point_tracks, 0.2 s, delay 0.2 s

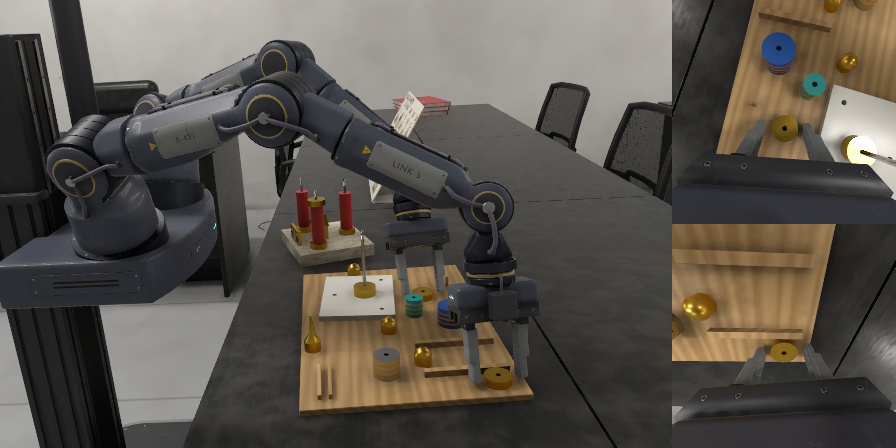R 220 199 823, 9 99 5, 99 -10 13, 54. L 157 113 1093, 11 98 -13, -99 10 -13, 54. Base. Camera 483, -6 -95 -31
0: (490.1, 281.8, 0.816)
1: (470.6, 372.8, 0.818)
2: (522.8, 365.8, 0.828)
10: (413.1, 220.2, 1.109)
11: (402.0, 287.9, 1.089)
12: (441.6, 283.4, 1.098)
base: (0.000, 0.000, 0.000)

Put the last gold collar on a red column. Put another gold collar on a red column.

0: (489.6, 283.1, 0.817)
1: (472.7, 373.7, 0.819)
2: (520.0, 367.4, 0.828)
10: (412.8, 221.2, 1.110)
11: (403.5, 288.7, 1.089)
12: (439.4, 284.6, 1.098)
